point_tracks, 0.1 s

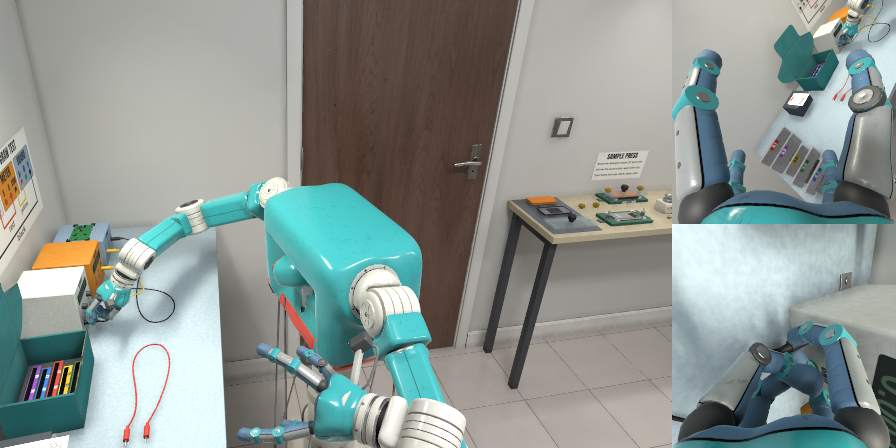R -626 257 1345, -54 83 15, -71 -55 44, 0, tips 0 19 94, 13 0 119, 0 14 120, 19 0 71. L -79 223 686, -89 -11 45, 44 -51 74, 126, tips 0 73 123, 73 0 123, 0 -73 123, -73 0 123. Base. Camera 914, 4 -89 -46
0: (118.8, 284.0, 1.327)
1: (98.8, 323.2, 1.340)
2: (94.9, 318.4, 1.349)
3: (0.000, 0.019, 0.094)
4: (0.013, 0.000, 0.119)
5: (0.000, 0.014, 0.120)
6: (0.019, 0.000, 0.071)
10: (357.0, 414.3, 0.632)
11: (302.6, 351.5, 0.740)
12: (245.2, 433.9, 0.633)
13: (0.000, 0.073, 0.123)
14: (0.073, 0.000, 0.123)
15: (0.000, -0.073, 0.123)
16: (-0.073, 0.000, 0.123)
base: (0.000, 0.000, 0.000)

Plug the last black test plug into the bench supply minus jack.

0: (116.5, 283.1, 1.326)
1: (96.0, 322.2, 1.339)
2: (92.1, 317.3, 1.348)
3: (0.000, 0.024, 0.086)
4: (-0.007, 0.000, 0.106)
5: (0.000, -0.007, 0.106)
6: (0.017, 0.000, 0.079)
10: (355.8, 414.6, 0.632)
11: (301.5, 351.7, 0.740)
12: (243.9, 434.2, 0.632)
